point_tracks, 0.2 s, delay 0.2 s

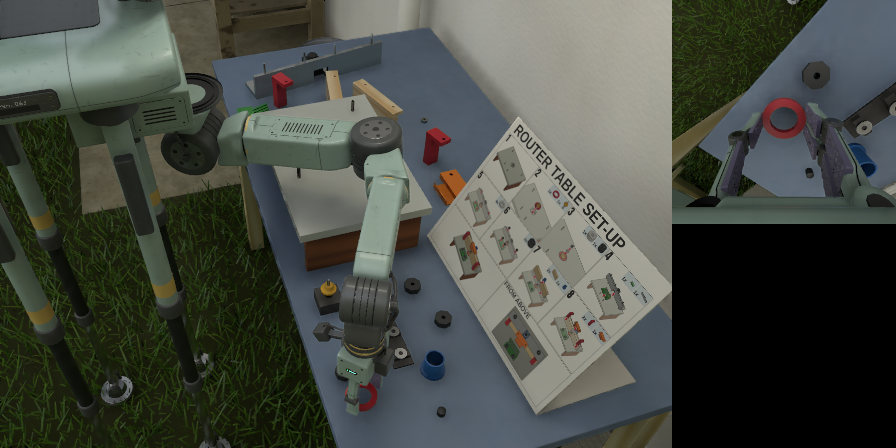R 43 283 1102, 0 70 71, 46 -63 62, 52. Base. Camera 1030, 1 -70 -71
0: (362.6, 350.1, 1.016)
1: (351.1, 407.1, 1.079)
2: (369.8, 373.5, 1.124)
base: (0.000, 0.000, 0.000)

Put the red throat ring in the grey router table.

0: (360.2, 292.7, 1.035)
1: (352.0, 351.9, 1.098)
2: (364.4, 321.2, 1.143)
